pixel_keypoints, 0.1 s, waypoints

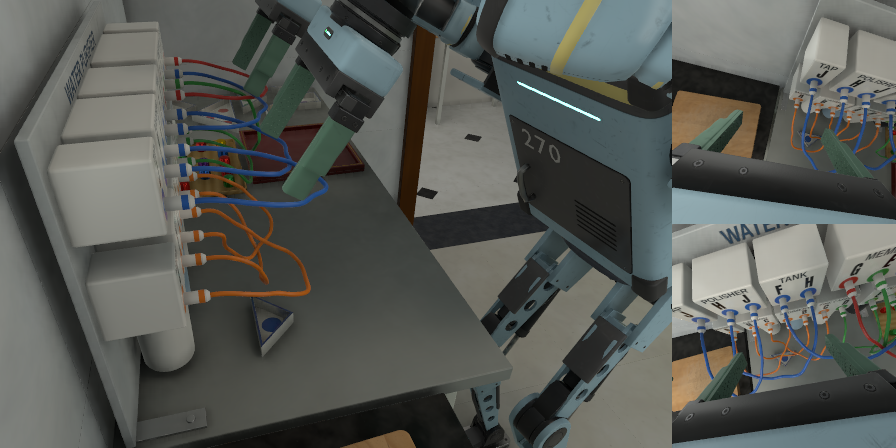R -113 -198 659, -54 78 32, -28 -52 81, 110. L -46 -67 466, -55 75 35, -27 -56 78, 110. Base. Camera 1409, 1 -83 -56

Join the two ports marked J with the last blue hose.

R464142504424288506410247505 L529215494442347496470443494 B499500500
